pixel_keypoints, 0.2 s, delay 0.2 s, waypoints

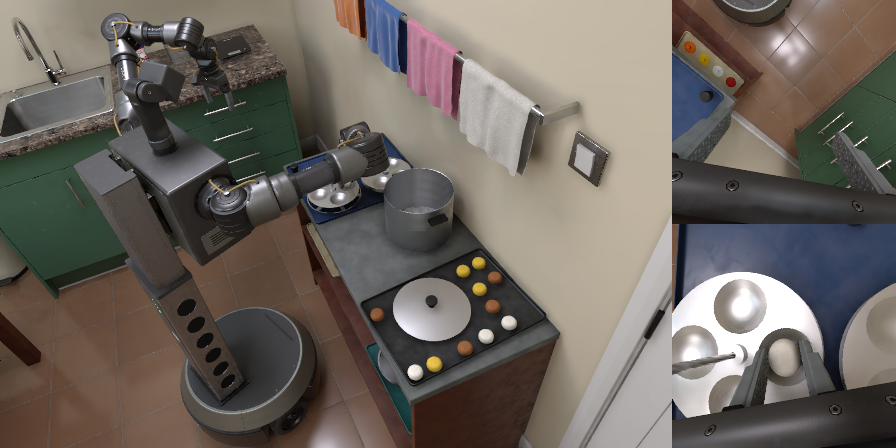R 38 -154 1780, -13 43 89, 81 -48 35, 34. L -422 -442 1793, 12 71 69, -79 -35 51, 110. Base. Camera 1184, -12 -71 -69

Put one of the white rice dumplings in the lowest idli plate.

R515409500502441500516429501 L375273500373313500396325500 B500500500
